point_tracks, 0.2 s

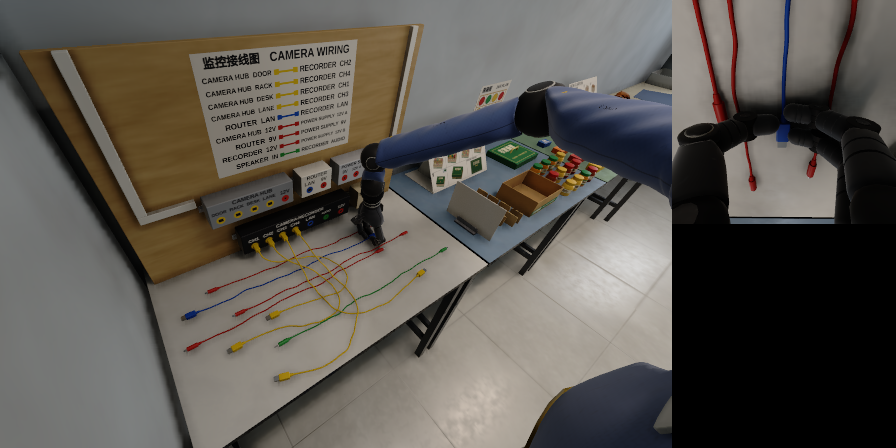R 131 54 1163, 4 68 73, -53 -60 60, 7, tips 0 -17 158, 15 9 160, -15 16 160. Base. Camera 822, 6 -73 -68
0: (369.9, 215.1, 1.075)
1: (370.7, 239.0, 1.155)
2: (366.6, 234.7, 1.171)
3: (0.000, -0.017, 0.158)
4: (0.015, 0.009, 0.160)
5: (-0.015, 0.016, 0.160)
base: (0.000, 0.000, 0.000)

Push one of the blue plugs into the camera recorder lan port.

0: (369.9, 215.1, 1.075)
1: (370.2, 238.5, 1.157)
2: (367.1, 235.2, 1.169)
3: (0.000, 0.001, 0.147)
4: (0.015, -0.006, 0.151)
5: (-0.015, 0.000, 0.151)
